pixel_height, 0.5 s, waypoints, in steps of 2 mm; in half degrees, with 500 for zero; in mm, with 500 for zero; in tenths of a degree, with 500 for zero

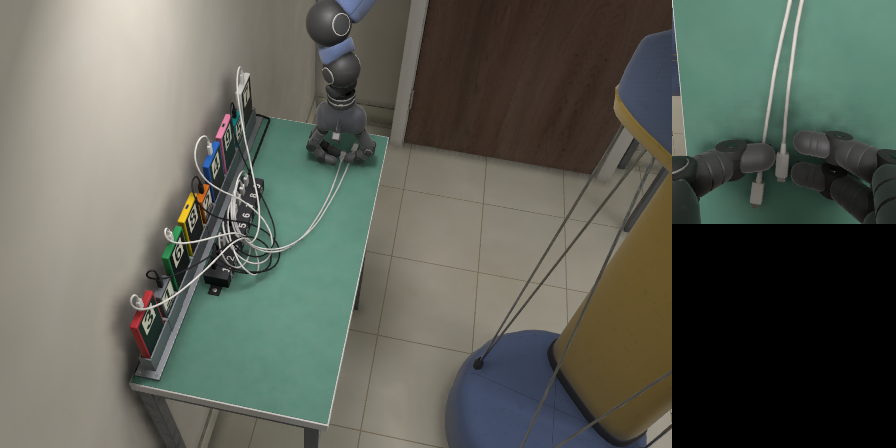R 58 1085 1022, 5 100 -1, -98 5 21, 14, tips 0 -19 159, 15 17 160, -15 17 160. Base. Camera 1889, 3 79 61, 100 -4 0

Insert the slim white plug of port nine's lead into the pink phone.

R340160400500500500499t500500500i500501500m500500500 B500500500
